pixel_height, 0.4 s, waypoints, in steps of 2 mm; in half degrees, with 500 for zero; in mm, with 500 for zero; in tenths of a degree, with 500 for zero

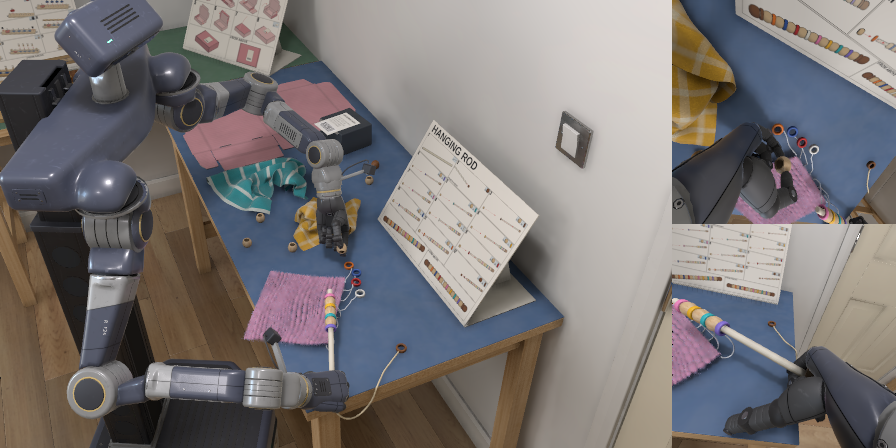R -42 1169 901, -1 90 43, 98 -7 17, 36, tips 60 -13 115, 21 42 62, 5 33 87, -10 37 59, -15 24 69. L -14 1103 1251, 2 35 -94, -12 -93 -35, 9, tips 17 -29 107, 18 -63 108, 6 -44 65, -10 -42 58, -22 -42 52. Base. Camera 1953, -1 63 78, 100 2 0

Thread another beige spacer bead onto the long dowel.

R327391392500500500499t500500501i500500500m500500501r499503498l502500499 L330278426473500499491t500498499i500504499m500500501r500501501l500500500 B500500500
